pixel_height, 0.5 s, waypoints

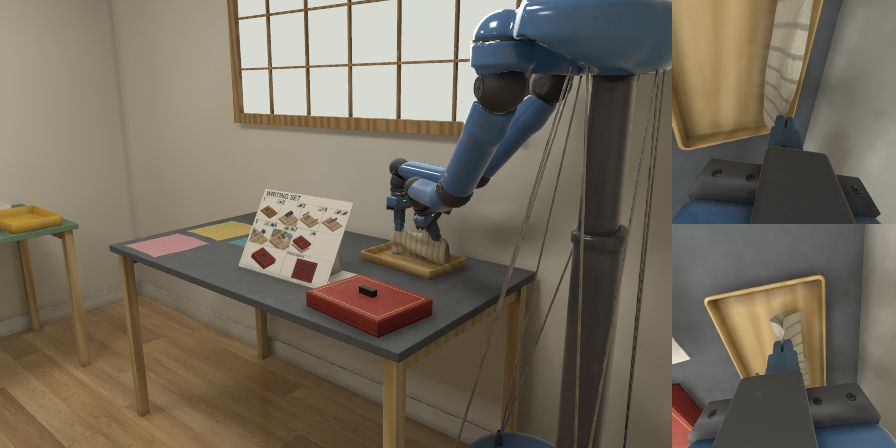R 228 539 2056, 1 100 -1, 73 0 68, 2. L 342 539 1924, 38 85 36, 63 -53 58, 2. Base. Camera 654, 0 25 97, 100 2 0

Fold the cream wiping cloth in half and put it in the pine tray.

R392235089502501500503 L429245088495500505503 B499501500
